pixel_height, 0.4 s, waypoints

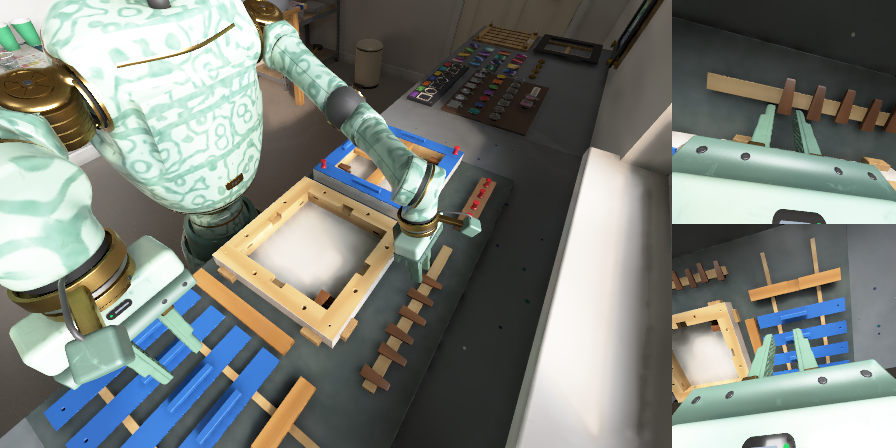R -165 328 100, 17 98 -13, -57 -1 -82, 26. L 175 519 325, 21 97 -15, -57 0 -82, 26. Base. Camera 562, 1 76 65, 100 -1 0

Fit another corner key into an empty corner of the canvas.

R174354234 L418272031500500500474
